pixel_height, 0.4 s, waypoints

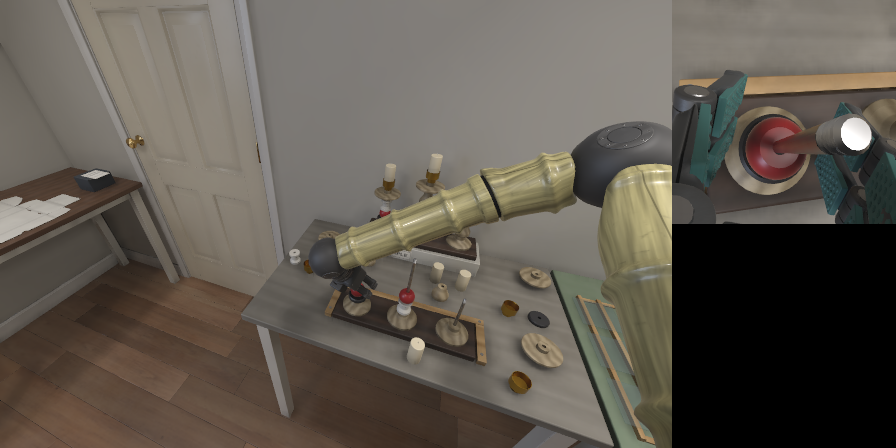R 68 587 538, 37 82 44, 77 0 -64, 60. Base. Camera 696, 0 58 82, 100 0 0

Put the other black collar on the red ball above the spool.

R367244250500515499500 B500500500
